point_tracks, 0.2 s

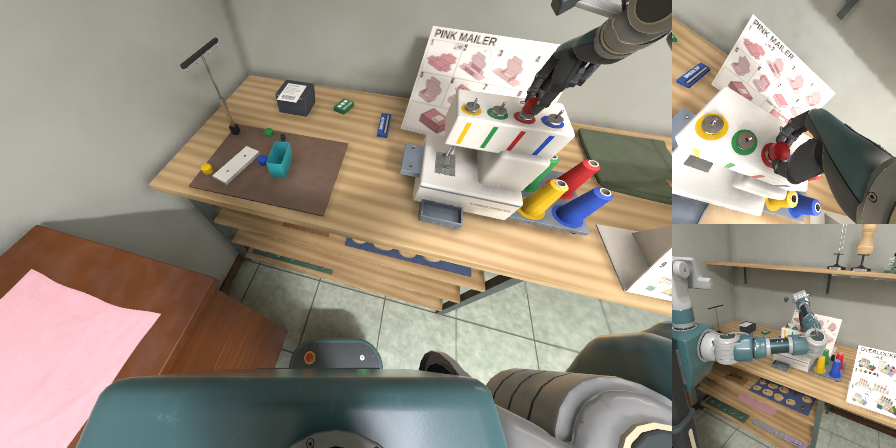R 408 -248 456, 1 51 86, 36 -80 47, 24, tips 14 27 124, 24 66 125, 6 66 125, -11 43 56, -22 42 51. Base. Head 0 59. Camera 544, 0 -52 -86
0: (593.9, 26.4, 0.352)
1: (536.4, 107.0, 0.445)
2: (535.0, 95.2, 0.466)
3: (0.014, 0.027, 0.124)
4: (0.024, 0.066, 0.125)
5: (0.006, 0.066, 0.125)
6: (-0.011, 0.043, 0.056)
7: (-0.022, 0.042, 0.051)
base: (0.000, 0.000, 0.000)
head: (-0.001, 1.027)

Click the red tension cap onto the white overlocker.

0: (592.7, 27.1, 0.353)
1: (535.2, 105.3, 0.450)
2: (534.3, 97.5, 0.464)
3: (0.014, 0.033, 0.123)
4: (0.023, 0.062, 0.124)
5: (0.006, 0.063, 0.124)
6: (-0.011, 0.043, 0.055)
